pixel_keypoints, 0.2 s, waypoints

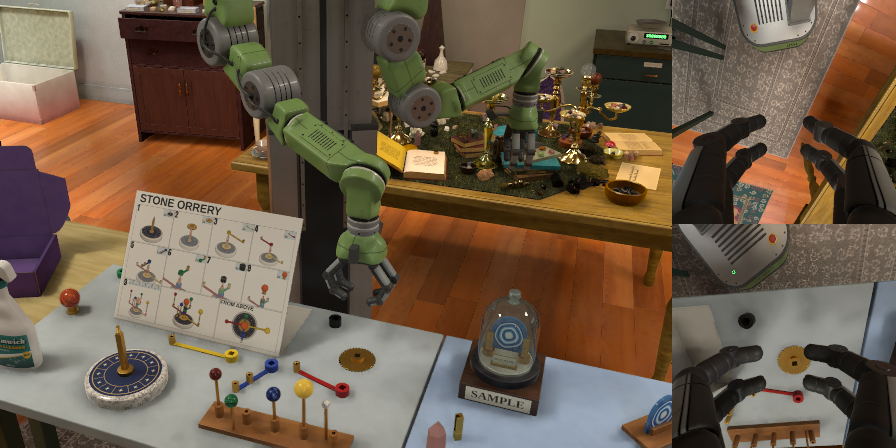R 47 147 1337, -2 91 42, 92 18 -35, 40, tips 18 -28 131, 18 28 131, -18 28 131, -18 -28 131. L 457 -160 1723, 0 89 46, 3 -46 89, 40, tips 18 28 147, 18 -28 147, -18 -28 147, -18 28 146. Base. Camera 847, 0 -89 -46

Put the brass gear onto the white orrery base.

R525528500508604501538615499i500500500m500500500r500500500 L684337500676399498681410502i500499499m500499499r500500500 B539477514
